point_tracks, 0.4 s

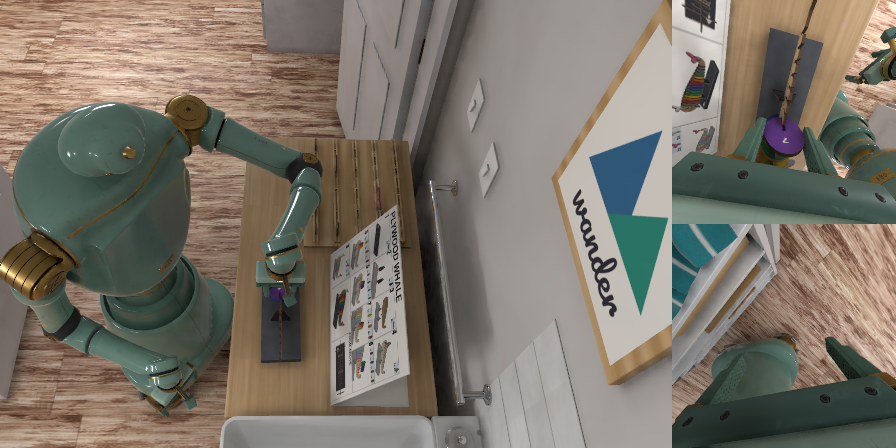R -433 470 1559, -5 53 84, -52 71 -48, 110. L -138 165 1381, -11 53 84, -99 -1 -12, 50. Base. Camera 2200, 5 -53 -85
0: (170.0, 380.0, 1.457)
1: (193.4, 373.3, 1.590)
2: (162.9, 413.4, 1.527)
10: (279.8, 268.1, 1.280)
11: (264.3, 290.5, 1.377)
12: (292.9, 290.4, 1.386)
base: (0.000, 0.000, 0.000)

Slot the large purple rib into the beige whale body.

0: (170.0, 380.0, 1.458)
1: (193.4, 373.2, 1.590)
2: (162.9, 413.4, 1.528)
10: (280.2, 276.4, 1.314)
11: (266.6, 297.8, 1.412)
12: (291.4, 297.7, 1.419)
